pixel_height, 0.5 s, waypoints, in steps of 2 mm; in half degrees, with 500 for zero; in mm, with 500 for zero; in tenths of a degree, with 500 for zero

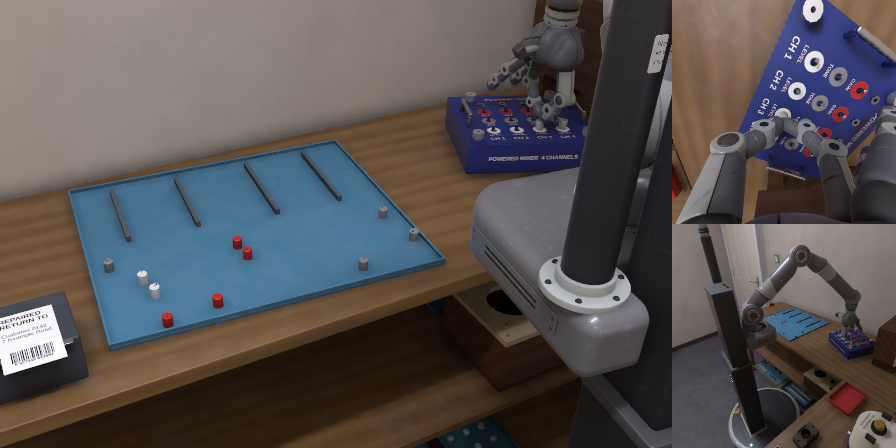R 404 637 1388, -2 100 4, -48 -5 87, 0, tips 0 -11 176, 30 120 161, 0 7 178, -30 120 161. Base. Camera 1549, 0 55 84, 100 0 0

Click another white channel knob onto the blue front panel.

R540119445500499500500t500525486i500488508m500464478r500488508 B500500500
